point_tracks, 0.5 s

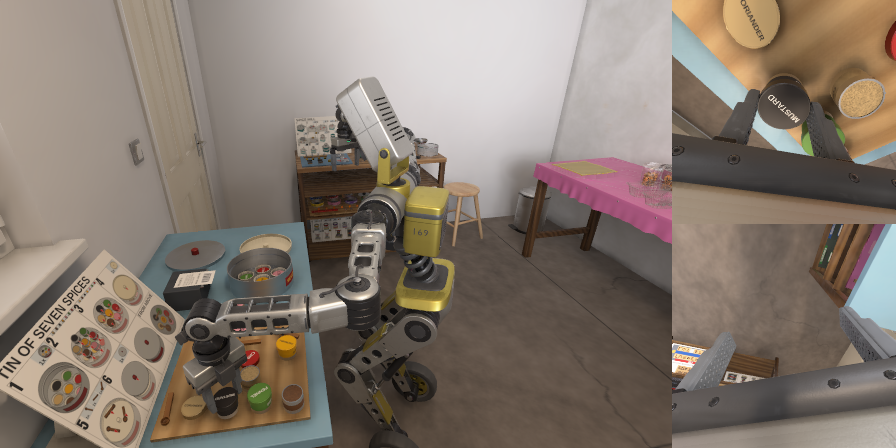R 42 -251 1507, 4 90 44, -81 28 -52, 110. L -236 366 750, 4 90 43, 67 -35 65, 50. Base. Camera 1508, -4 -90 -43
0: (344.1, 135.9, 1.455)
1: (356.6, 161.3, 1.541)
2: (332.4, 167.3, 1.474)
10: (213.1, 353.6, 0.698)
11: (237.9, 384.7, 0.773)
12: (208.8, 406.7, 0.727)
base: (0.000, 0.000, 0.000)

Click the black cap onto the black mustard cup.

0: (344.2, 135.9, 1.456)
1: (356.7, 161.3, 1.541)
2: (332.5, 167.3, 1.474)
10: (213.1, 352.0, 0.697)
11: (234.8, 385.8, 0.766)
12: (212.3, 402.7, 0.731)
